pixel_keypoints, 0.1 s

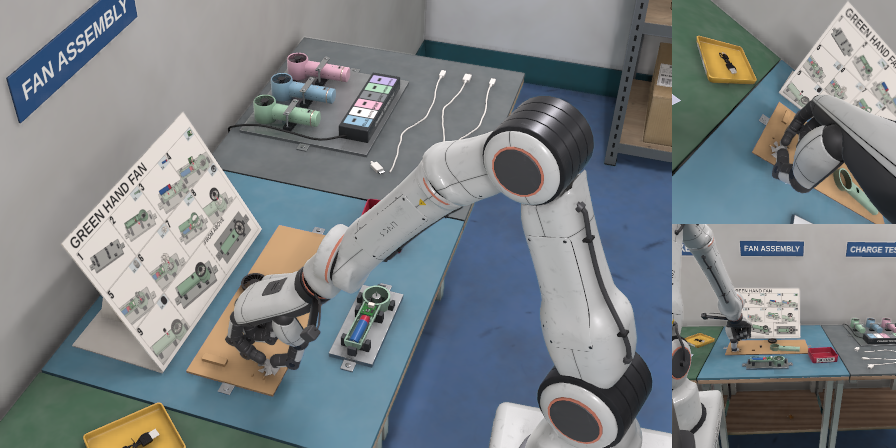R -113 233 1586, 2 76 64, -94 -21 28, 0, tips 24 51 155, 26 80 157, 9 62 92, -14 59 82, -30 58 74. Base. Camera 2018, -2 -77 -64

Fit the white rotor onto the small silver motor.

R429616493440694493426689494t501507497i501494497m500502497r499502498l500500499 B500500500
